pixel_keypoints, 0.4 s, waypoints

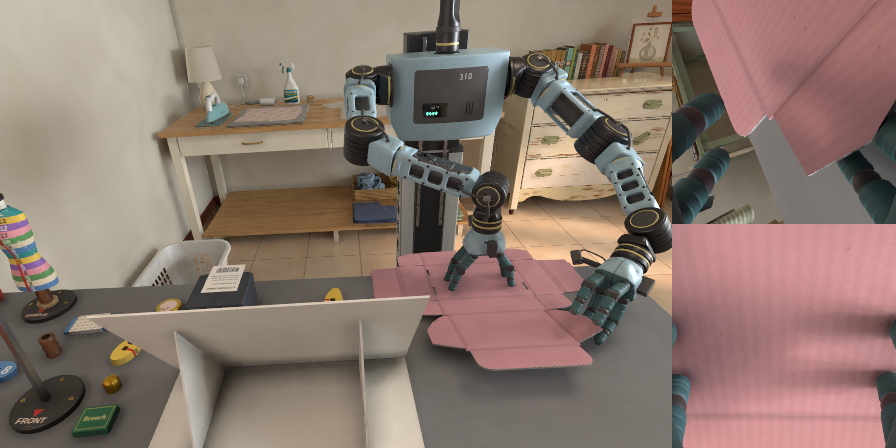R 330 127 904, 7 88 47, 100 -7 0, 112, tips 19 -67 131, 19 66 131, -19 66 131, -19 -67 130. L 451 176 701, -65 74 -18, 48 58 66, 67, tips 19 42 131, 19 -41 131, -19 -42 131, -19 42 131. Base. Camera 1332, -6 -88 -47

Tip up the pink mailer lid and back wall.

R644516507610585508667580505t499502501i500500501m500500500r500503501 L794544498749618476753570493t500499500i500499500m500500500r500500500 B500500500
